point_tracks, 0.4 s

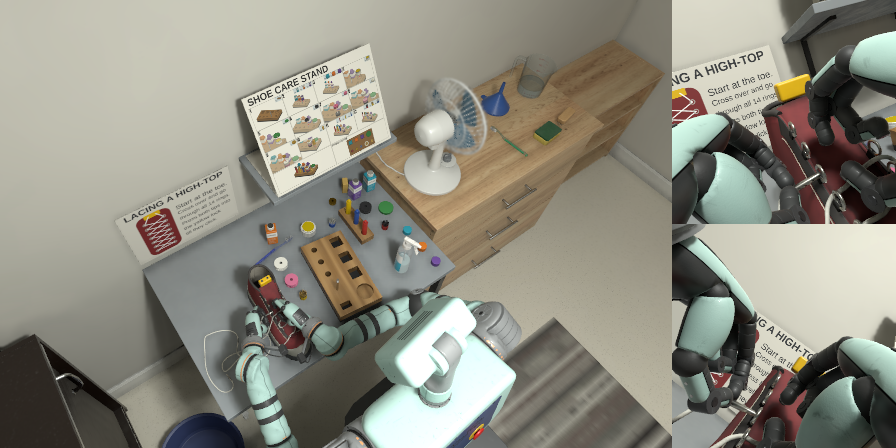R -173 248 1478, -67 -1 75, -39 -85 -36, 6, tips 14 26 91, 15 53 91, 5 36 62. L -207 265 1483, 24 -9 97, 48 88 -4, 0, tips 15 -31 90, 16 -44 92, 5 -37 54. Base. Camera 1505, 3 -55 -83
0: (300.5, 314.7, 1.388)
1: (277.0, 312.3, 1.483)
2: (273.1, 305.2, 1.473)
3: (0.014, 0.026, 0.091)
4: (0.015, 0.053, 0.091)
5: (0.005, 0.036, 0.062)
10: (246.7, 326.0, 1.368)
11: (265.3, 317.4, 1.483)
12: (262.1, 311.3, 1.484)
13: (0.015, -0.031, 0.090)
14: (0.016, -0.044, 0.092)
15: (0.005, -0.037, 0.054)
base: (0.000, 0.000, 0.000)

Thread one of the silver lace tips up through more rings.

0: (297.6, 312.1, 1.393)
1: (275.7, 312.4, 1.489)
2: (271.7, 305.2, 1.482)
3: (0.015, 0.026, 0.090)
4: (0.015, 0.052, 0.091)
5: (0.005, 0.037, 0.062)
10: (250.9, 324.0, 1.370)
11: (269.1, 315.6, 1.485)
12: (265.8, 309.5, 1.486)
13: (0.016, -0.035, 0.088)
14: (0.017, -0.040, 0.089)
